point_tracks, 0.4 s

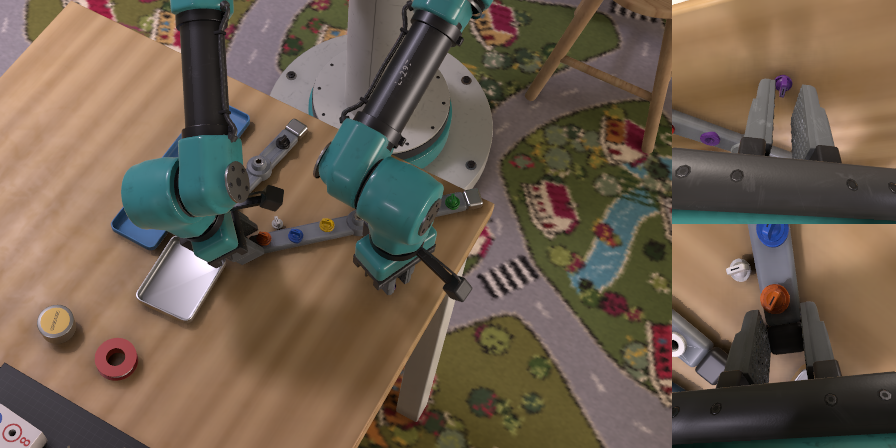R -125 25 1458, 46 33 82, 25 84 -48, 27. L 73 67 1417, -3 50 87, -79 52 -32, 17. Camera 1301, 2 -50 -87
0: (194.0, 211.4, 1.359)
1: (240.4, 226.6, 1.470)
2: (247.8, 255.9, 1.447)
10: (396.9, 229.3, 1.313)
11: (379.1, 281.1, 1.411)
12: (400.7, 266.1, 1.423)

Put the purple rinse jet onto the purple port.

0: (193.9, 211.4, 1.359)
1: (242.5, 234.9, 1.463)
2: (245.6, 247.3, 1.453)
10: (397.6, 236.5, 1.329)
11: (379.9, 287.3, 1.427)
12: (401.3, 272.4, 1.439)
